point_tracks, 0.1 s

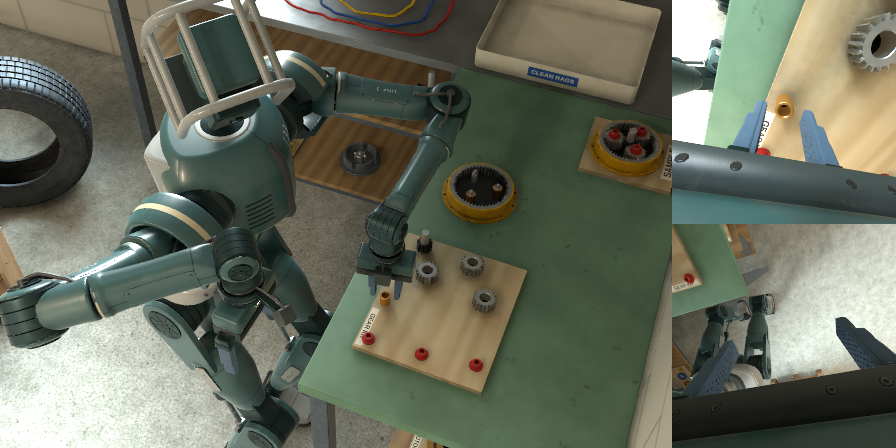R -136 178 1382, 2 65 76, -43 69 -58, 110. L 101 136 1782, 2 64 77, 97 17 -17, 38. Base. Camera 1500, -2 -65 -76
0: (241.9, 290.9, 1.291)
1: (269.0, 305.0, 1.420)
2: (228.7, 367.9, 1.345)
10: (385.6, 253.8, 1.690)
11: (398.5, 292.4, 1.777)
12: (370.4, 287.2, 1.787)
base: (0.000, 0.000, 0.000)

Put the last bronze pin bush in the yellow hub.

0: (242.0, 290.9, 1.291)
1: (269.0, 304.9, 1.420)
2: (228.8, 367.8, 1.345)
10: (385.9, 258.8, 1.703)
11: (398.2, 297.1, 1.790)
12: (370.4, 291.8, 1.799)
